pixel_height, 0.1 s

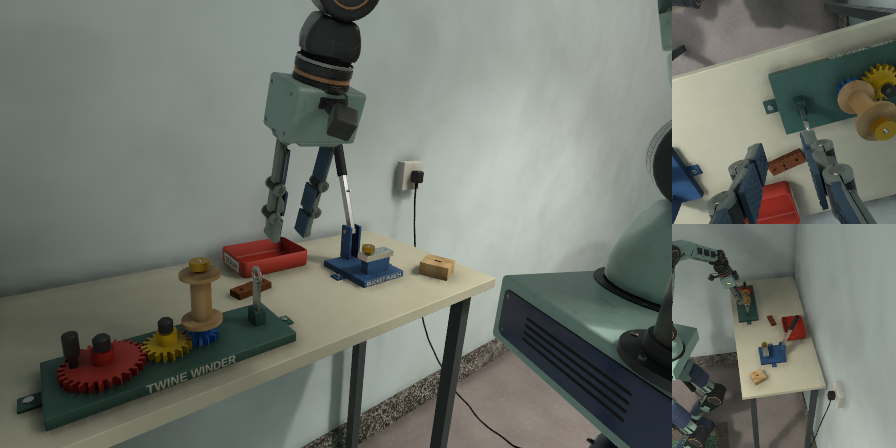R -54 141 495, -19 95 24, -79 0 -61, 35. Camera 316, 1 27 96, 100 -5 0

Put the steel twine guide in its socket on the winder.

R294222175500500500534
